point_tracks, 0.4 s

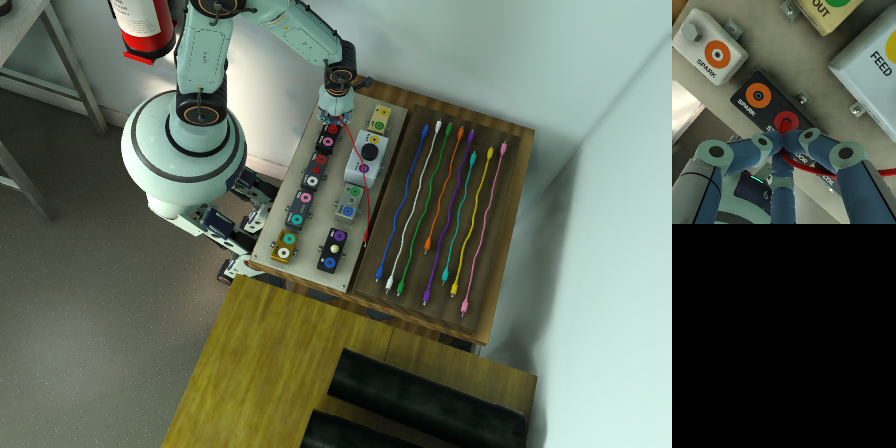R -5 -276 1593, -6 34 94, -6 94 -34, 1, tips 0 -9 146, 7 3 146, -8 3 146. Base. Camera 2196, 8 -42 -90
0: (335.8, 93.0, 1.481)
1: (333.3, 114.2, 1.597)
2: (332.7, 121.3, 1.590)
3: (0.000, -0.009, 0.146)
4: (0.007, 0.003, 0.146)
5: (-0.008, 0.003, 0.146)
base: (0.000, 0.000, 0.000)

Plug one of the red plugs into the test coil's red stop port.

0: (335.8, 93.4, 1.483)
1: (333.2, 114.8, 1.599)
2: (332.7, 121.4, 1.592)
3: (0.000, -0.002, 0.142)
4: (-0.004, -0.002, 0.140)
5: (0.003, -0.002, 0.140)
